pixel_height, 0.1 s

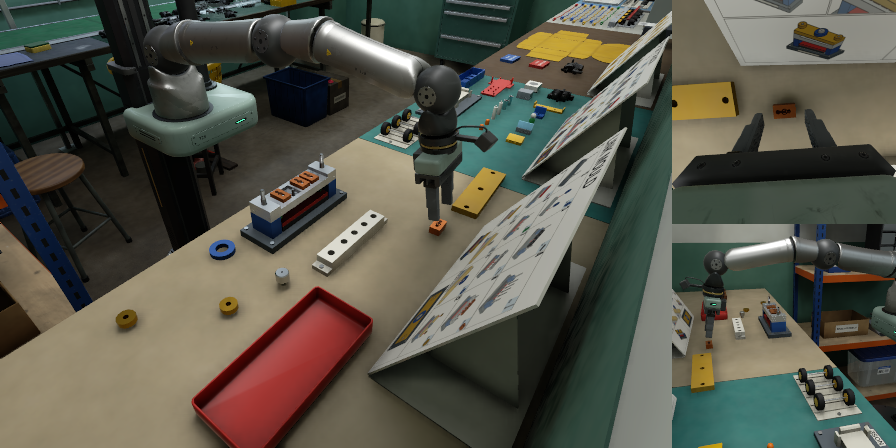R 204 457 627, 16 98 -12, -56 0 -83, 54. Camera 516, 0 63 78, 100 0 0

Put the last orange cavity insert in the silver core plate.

R440207056500501500500
